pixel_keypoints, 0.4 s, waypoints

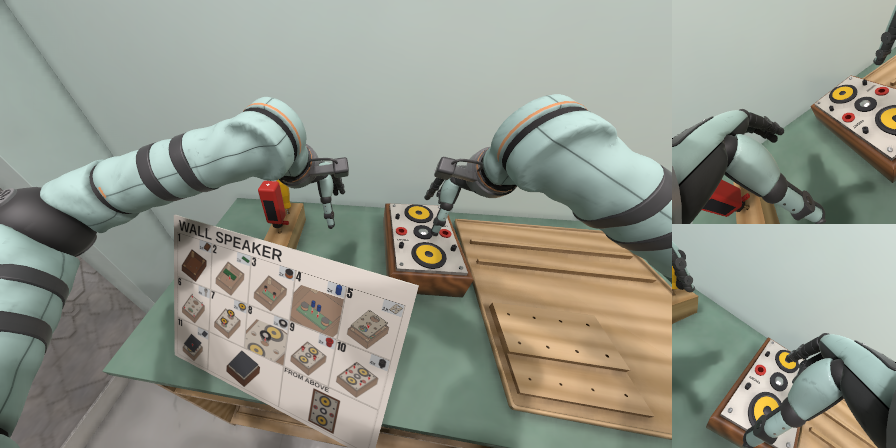R 172 -23 425, -23 70 68, 17 -66 73, 60, tips 12 -11 103, 13 88 104, 5 36 62. L -1 -36 450, 29 73 62, -17 67 -72, 81, tips 13 11 103, 18 -89 104, 3 -90 105. Base. Head 9 29. Camera 524, -3 -74 -67

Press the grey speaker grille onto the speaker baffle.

R636389500598502500592460500t500500500i501502499m500500500 L478383499495497499503448499t500500500i500500500m500500500 B500421500
